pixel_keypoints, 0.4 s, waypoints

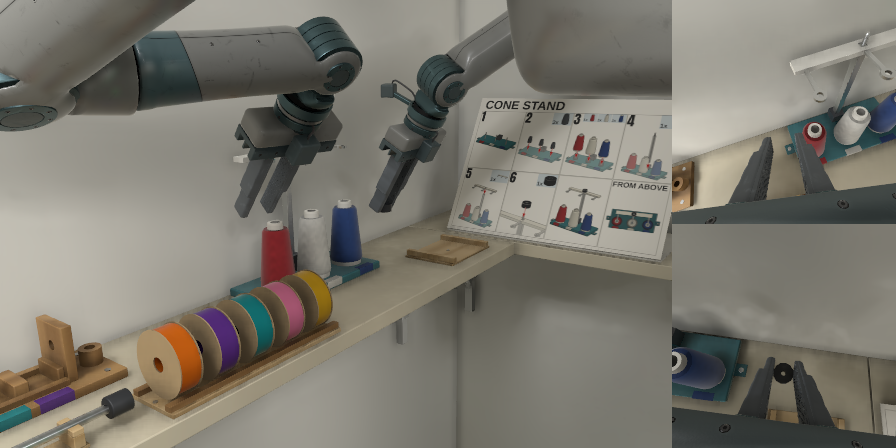R 88 -41 1242, -36 77 53, 64 -21 74, 27. L -114 -28 935, -39 65 66, 77 -16 62, 32. Base. Camera 365, -4 -97 -25

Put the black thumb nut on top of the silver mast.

R559297463530384473536382457 L515402569479450570454458568 B500500500
